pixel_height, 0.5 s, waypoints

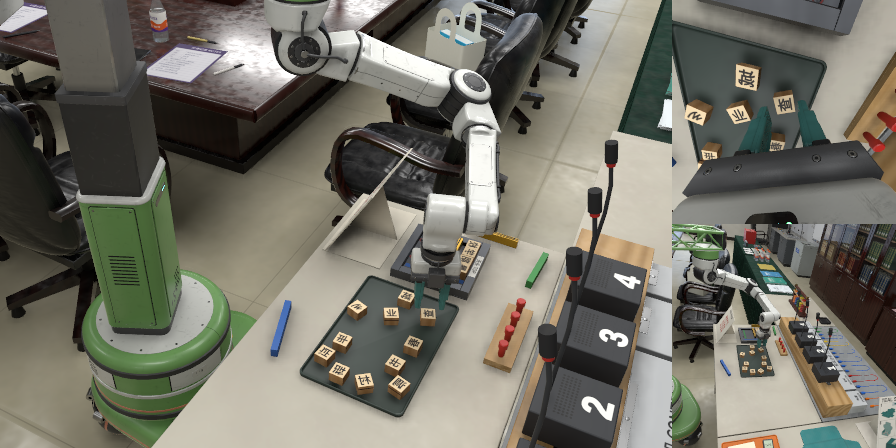R 221 978 1027, 0 100 1, 100 1 -6, 39. Base. Camera 1042, 2 61 80, 100 -3 0

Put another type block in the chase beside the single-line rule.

R428305048500503500500 B500500500
